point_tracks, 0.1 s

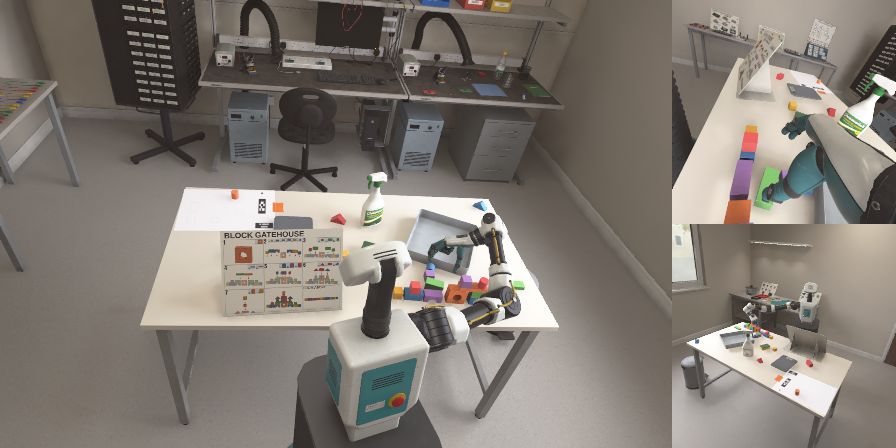R 399 145 1641, -40 85 34, -89 -45 11, 86, tips 15 -4 125, 24 97 126, 6 97 125, -10 40 66, -21 39 59. Base. Camera 1256, 10 -77 -63
0: (457.6, 234.6, 1.601)
1: (454.9, 268.4, 1.635)
2: (428.9, 255.3, 1.646)
3: (0.015, -0.004, 0.125)
4: (0.024, 0.097, 0.126)
5: (0.006, 0.097, 0.125)
6: (-0.010, 0.040, 0.066)
7: (-0.021, 0.039, 0.059)
base: (0.000, 0.000, 0.000)

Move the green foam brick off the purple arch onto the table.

0: (457.7, 234.8, 1.600)
1: (454.8, 268.5, 1.635)
2: (429.0, 255.4, 1.646)
base: (0.000, 0.000, 0.001)
